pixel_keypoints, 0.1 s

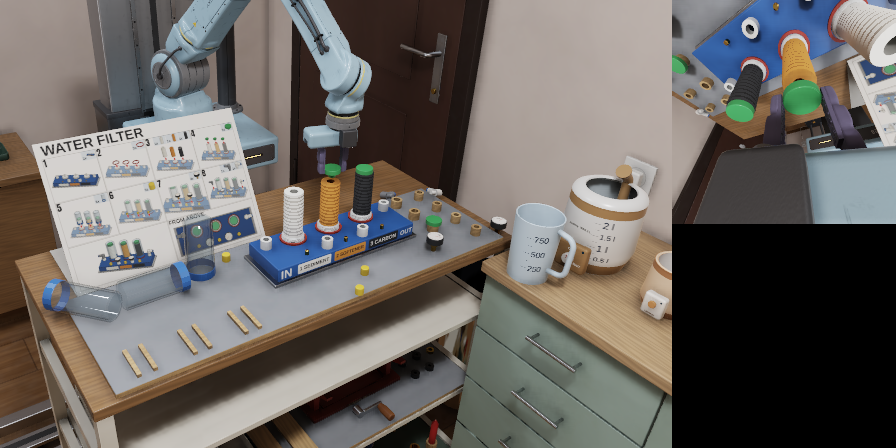R 9 -124 1352, -5 86 51, -93 14 -34, 36. Base. Camera 1584, 5 -86 -51

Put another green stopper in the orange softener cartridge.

R506332500513410499493413502
